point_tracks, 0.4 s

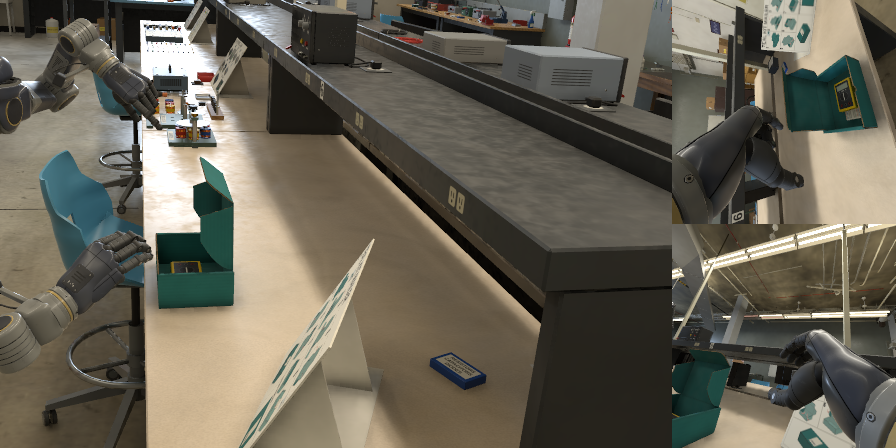R -351 62 1270, 39 -3 92, 47 -86 -22, 52, tips 15 13 124, 21 80 125, 4 80 125, -12 81 121, -27 82 109. L -441 -239 1770, 34 67 66, -70 -28 65, 55, tips 15 1 125, 15 -95 126, 6 -43 74, -10 -40 66, -21 -39 59. Base. Camera 1623, 7 -94 -33
0: (74.5, 265.7, 1.160)
1: (116.5, 278.0, 1.278)
2: (133.9, 241.7, 1.262)
3: (0.015, 0.013, 0.124)
4: (0.021, 0.080, 0.125)
5: (0.004, 0.080, 0.125)
6: (-0.012, 0.081, 0.121)
7: (-0.027, 0.082, 0.109)
10: (118.3, 79.2, 1.691)
11: (136.9, 117.2, 1.794)
12: (154.2, 123.6, 1.745)
13: (0.015, 0.001, 0.125)
14: (0.015, -0.095, 0.126)
15: (0.006, -0.043, 0.074)
16: (-0.010, -0.040, 0.066)
17: (-0.021, -0.039, 0.059)
base: (0.000, 0.000, 0.000)

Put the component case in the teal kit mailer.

0: (80.0, 267.9, 1.161)
1: (121.2, 280.2, 1.280)
2: (138.9, 243.9, 1.264)
7: (-0.027, 0.083, 0.109)
10: (122.7, 80.7, 1.692)
11: (140.7, 118.6, 1.796)
12: (158.1, 125.2, 1.747)
13: (0.015, 0.002, 0.125)
14: (0.015, -0.096, 0.125)
16: (-0.010, -0.040, 0.065)
17: (-0.021, -0.039, 0.060)
base: (0.083, -0.005, -0.171)
